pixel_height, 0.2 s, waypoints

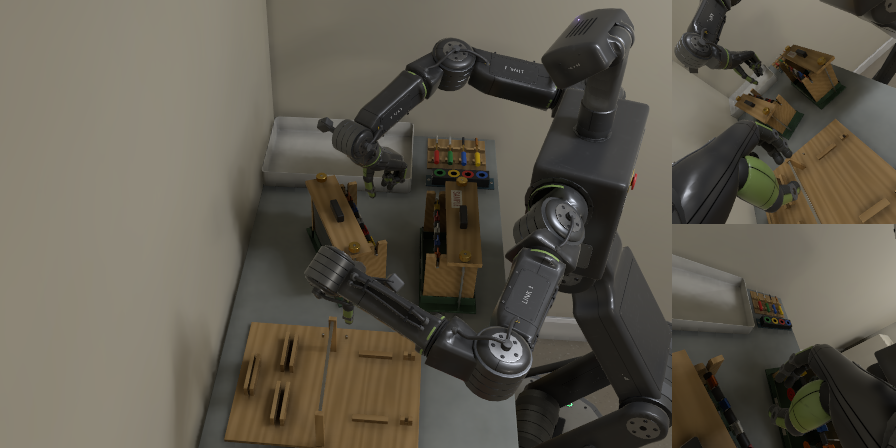R 89 1187 1444, -1 100 1, 72 0 69, 30, tips 15 24 125, 24 69 126, 6 70 125, -10 40 66, -22 39 59. L 20 1146 1047, 0 100 0, -21 -1 -98, 31, tips 15 -24 124, 23 -70 125, 6 -69 125, -10 -40 66, -21 -39 59. Base. Camera 1390, -1 67 74, 100 1 0

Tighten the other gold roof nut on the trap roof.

R386193203499539500501t499500500i500499499m500500500r500500500l500500500 L351307244t500500500i500500500m500500500r500500500l500500499 B500500500
